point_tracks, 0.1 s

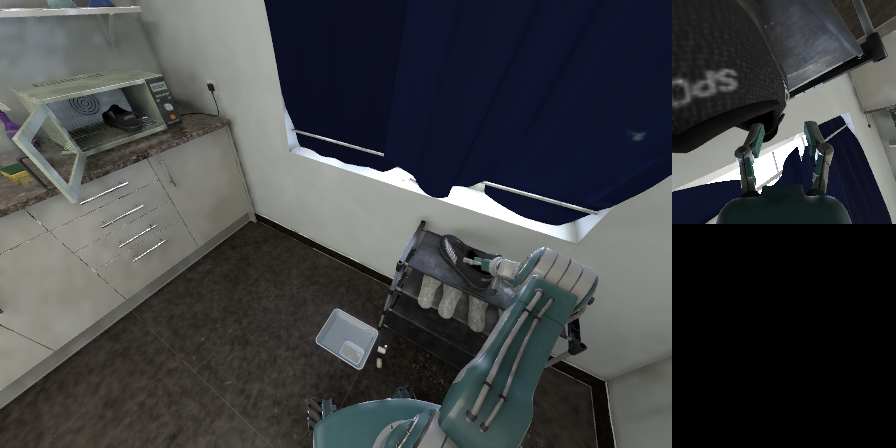R 520 138 938, -32 -9 94, -94 -1 -33, 44. Base. Head -6 43. Camera 1489, 0 -73 -68
0: (500.6, 267.2, 0.825)
1: (476.8, 258.6, 0.948)
2: (464.0, 259.2, 0.927)
base: (0.000, 0.000, 0.000)
head: (-0.099, 0.749)

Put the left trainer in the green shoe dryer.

0: (496.3, 269.3, 0.843)
1: (473.6, 260.7, 0.966)
2: (461.0, 261.3, 0.945)
